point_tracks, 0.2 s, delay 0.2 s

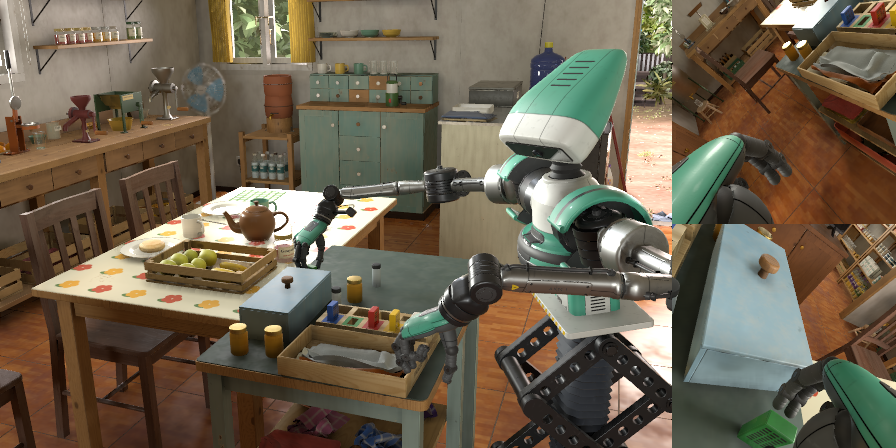R -73 126 2082, 2 96 29, -76 20 -62, 34, tips 15 23 124, 24 71 125, 7 71 125, -10 40 66, -21 40 60. L 157 248 1197, 3 95 30, 80 16 -58, 57, tips 15 -11 124, 24 -83 125, 6 -83 125, -10 -40 66, -22 -39 59. Base. Camera 1594, -2 -96 -29
0: (309.1, 226.9, 2.047)
1: (317.4, 263.4, 2.098)
2: (303.2, 267.7, 2.065)
3: (0.015, 0.023, 0.124)
4: (0.024, 0.071, 0.125)
5: (0.007, 0.071, 0.125)
6: (-0.010, 0.040, 0.066)
7: (-0.021, 0.040, 0.060)
10: (427.9, 303.9, 1.161)
11: (447.1, 375.0, 1.175)
12: (407.7, 362.4, 1.220)
13: (0.015, -0.011, 0.124)
14: (0.024, -0.083, 0.125)
15: (0.006, -0.083, 0.125)
16: (-0.010, -0.040, 0.066)
17: (-0.022, -0.039, 0.059)
base: (0.000, 0.000, 0.000)

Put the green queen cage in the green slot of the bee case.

0: (309.2, 226.9, 2.047)
1: (316.0, 263.8, 2.095)
2: (304.7, 267.2, 2.069)
3: (0.015, 0.029, 0.124)
4: (0.024, 0.065, 0.125)
5: (0.007, 0.065, 0.125)
6: (-0.010, 0.040, 0.067)
7: (-0.021, 0.039, 0.059)
10: (428.0, 304.0, 1.161)
11: (447.3, 375.0, 1.175)
12: (407.7, 362.4, 1.220)
13: (0.015, -0.012, 0.124)
17: (-0.021, -0.039, 0.058)
base: (0.000, 0.000, 0.001)
